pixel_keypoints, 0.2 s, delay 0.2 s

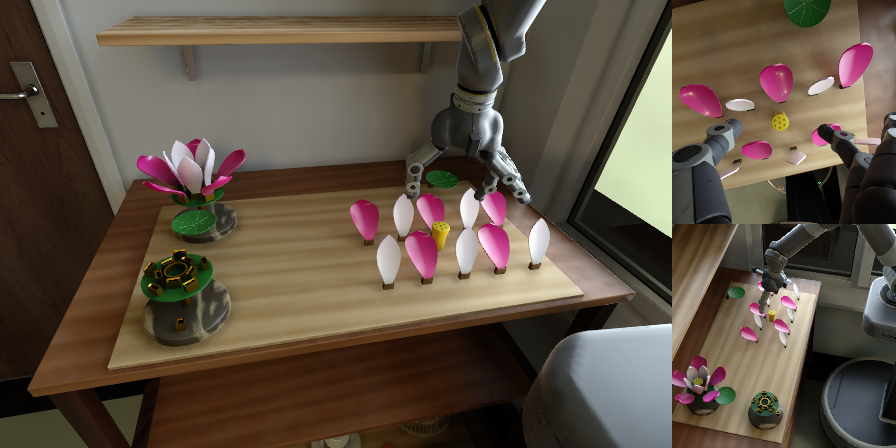R 218 -65 701, 2 71 70, 100 4 -7, 104, tips 0 -70 176, 30 125 157, 0 57 178, -30 125 157. Camera 488, 2 -82 -57

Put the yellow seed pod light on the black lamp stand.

R621394517584472507632475514t500514500i500500500m500481500r500500500
